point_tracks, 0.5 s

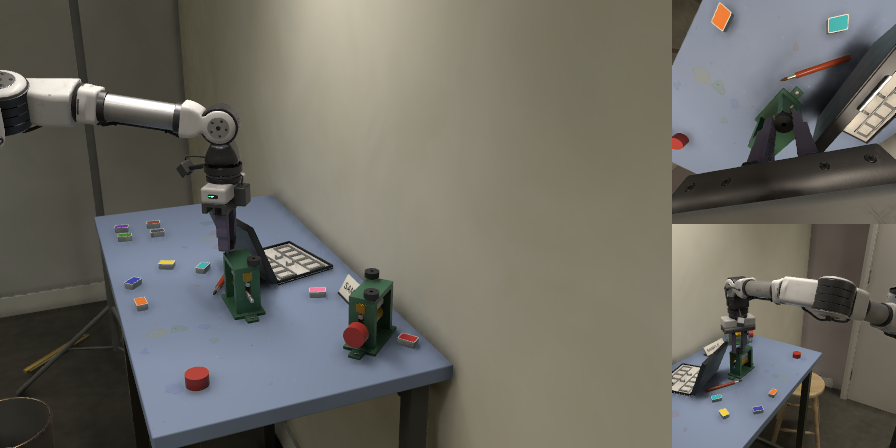R -204 33 1284, 0 94 35, 21 -34 92, 24. Base. Camera 603, 0 -94 -35
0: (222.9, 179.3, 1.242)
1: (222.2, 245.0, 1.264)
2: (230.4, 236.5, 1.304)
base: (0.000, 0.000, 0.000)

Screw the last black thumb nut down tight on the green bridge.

0: (222.9, 181.9, 1.244)
1: (223.9, 245.1, 1.277)
2: (228.8, 241.1, 1.296)
